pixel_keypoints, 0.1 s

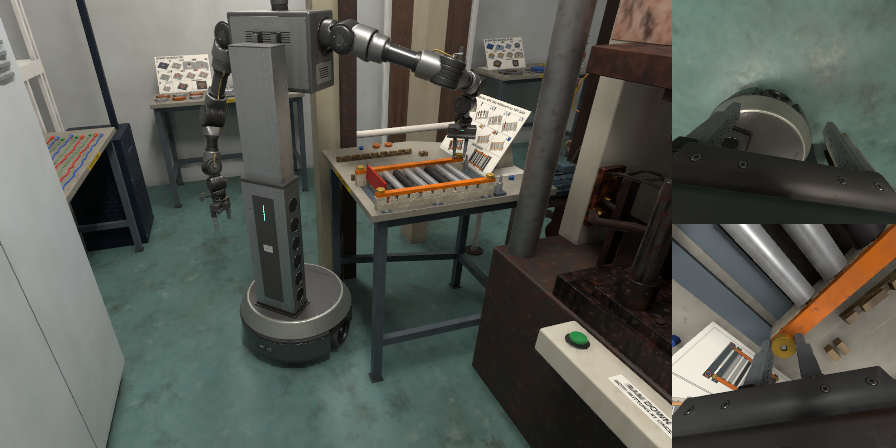R 515 -292 1767, 2 88 48, -96 -12 27, 29. L -561 -9 2099, 2 88 48, 28 -46 84, 110. Base. Camera 1549, -2 -88 -48

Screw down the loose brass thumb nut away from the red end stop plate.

R625352500625396497617393502 L383463500 B500500500
